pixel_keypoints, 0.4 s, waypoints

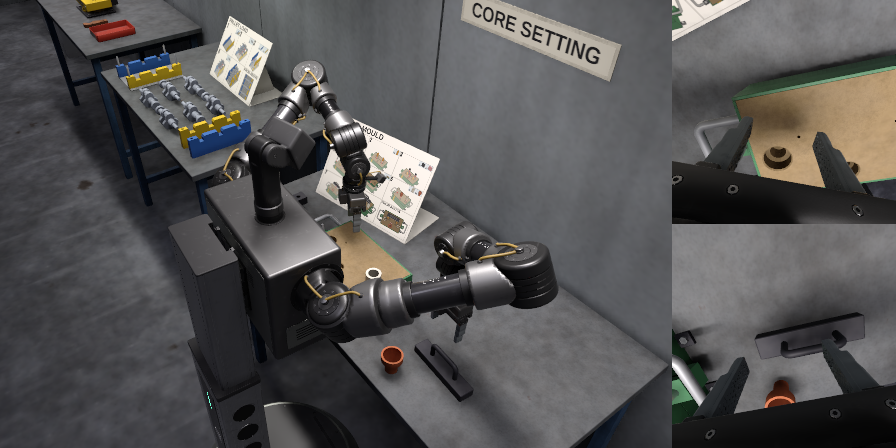R 281 258 1466, 1 77 64, 51 55 -66, 82. L 53 -11 1730, 0 77 64, 18 63 -76, 68. Base. Camera 1269, -1 -77 -64

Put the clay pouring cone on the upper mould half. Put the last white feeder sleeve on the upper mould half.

R612600499595629499620669499 L515445500519507500513480500 B396496548
